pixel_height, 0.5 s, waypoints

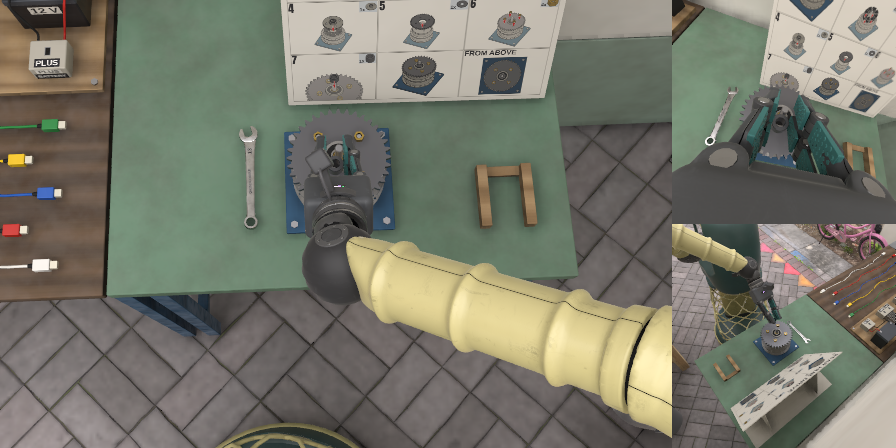R -2 922 339, -3 64 76, 100 0 4, 22. Camera 1115, 0 97 26, 100 0 0

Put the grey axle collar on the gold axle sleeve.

R335158190500500500478
